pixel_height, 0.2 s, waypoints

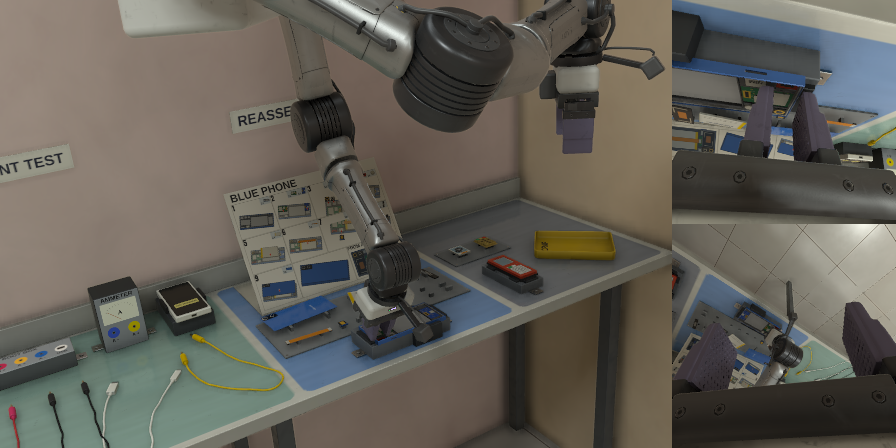R 319 279 983, 0 100 0, -21 0 -98, 94. L 14 665 1149, -21 90 38, -88 0 -48, 21. Camera 721, -3 36 93, 100 10 0

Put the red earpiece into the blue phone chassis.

R573134442 L376325058500500500500
